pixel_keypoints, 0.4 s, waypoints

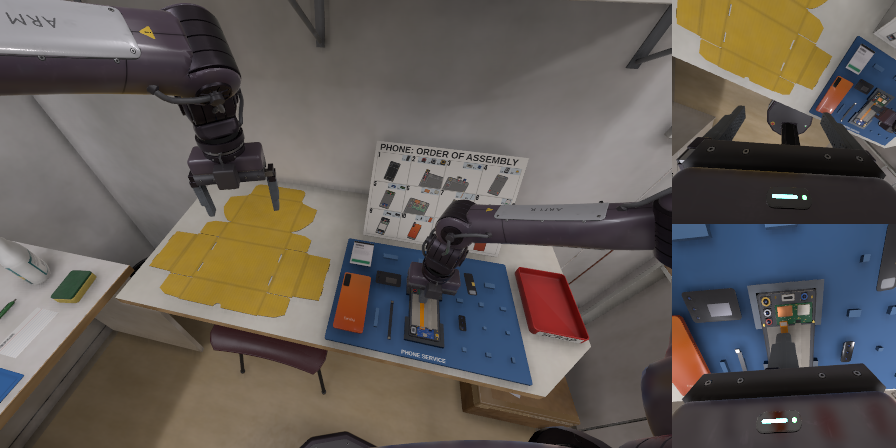R 230 194 724, 0 68 74, 98 15 -14, 0. L -176 -35 526, 0 68 74, 99 -10 9, 110. Base. Camera 703, 0 -67 -74

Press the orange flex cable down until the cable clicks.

R598588479582622482589625482 L389390497442467497373476497
